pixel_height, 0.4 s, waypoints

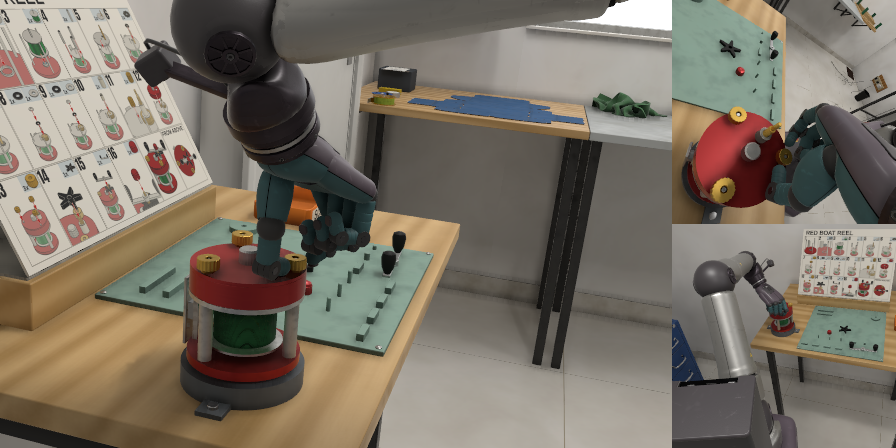R -11 237 615, 0 100 -1, 59 1 81, 15, tips 18 25 107, 17 67 108, 7 43 74, -10 40 66, -21 39 59. Base. Camera 339, 3 29 96, 100 -8 0

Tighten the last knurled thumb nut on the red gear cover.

R299271104501428501497t499502500i501498499m500500500r500500500l500500500 B499500500
